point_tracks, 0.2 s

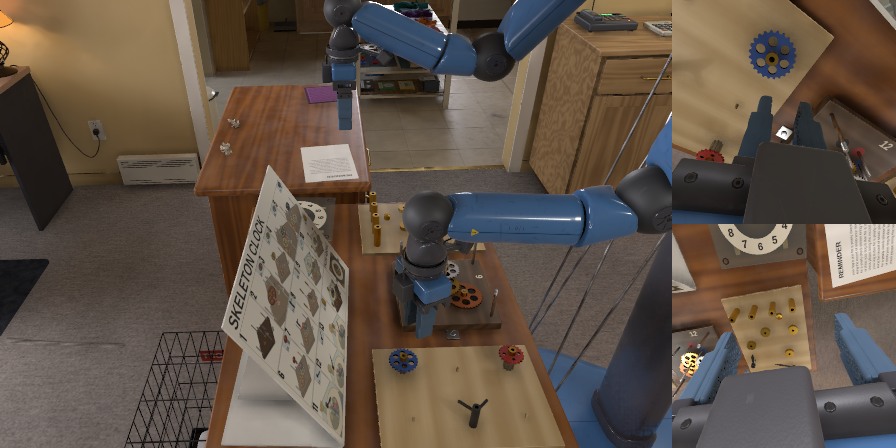R 18 -244 1163, 2 81 58, -2 -58 81, 94. L 141 170 895, 3 81 58, -40 -52 75, 24. Base. Camera 752, -2 -81 -58
0: (342.4, 59.6, 1.094)
1: (344.2, 124.2, 1.117)
2: (342.5, 103.2, 1.210)
10: (422.3, 269.0, 0.825)
11: (410.9, 313.9, 0.912)
12: (424.4, 331.2, 0.878)
base: (0.000, 0.000, 0.000)

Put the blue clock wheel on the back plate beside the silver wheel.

0: (342.5, 59.6, 1.093)
1: (344.3, 124.3, 1.117)
2: (342.5, 103.2, 1.210)
10: (409.8, 287.4, 0.810)
11: (398.9, 330.7, 0.897)
12: (413.2, 350.2, 0.862)
